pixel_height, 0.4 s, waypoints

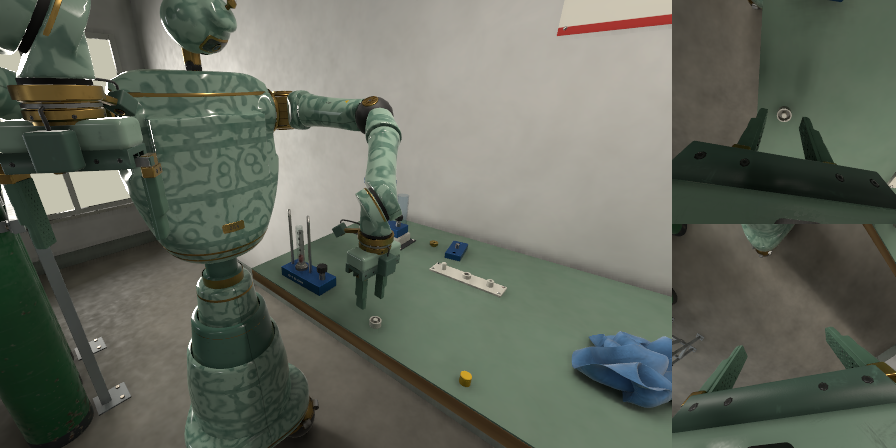R -264 141 324, -1 100 0, 98 1 19, 110. L 68 399 554, -4 100 2, 75 2 66, 46. Base. Camera 467, 0 39 92, 100 1 0

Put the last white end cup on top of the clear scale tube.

R103230326 L374310040499501498500 B500500500
